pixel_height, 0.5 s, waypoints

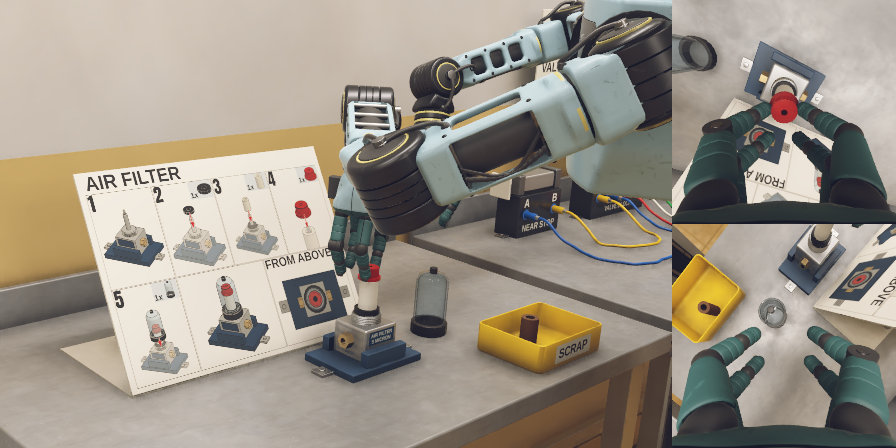R 165 412 1559, -4 91 -40, -99 0 11, 47, tips 18 -31 131, 19 32 131, -19 31 131, -19 -31 131. L 58 442 1378, 0 100 -1, -36 0 -93, 24, tips 19 20 132, 19 -20 131, -19 -18 131, -19 17 131. Base. Camera 585, 2 27 96, 100 -6 0

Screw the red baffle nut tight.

R423214173500500500501i500500500m500500500r500500500 L362262142500579500482t500480492i500527488m500525489r500475488 B500500500
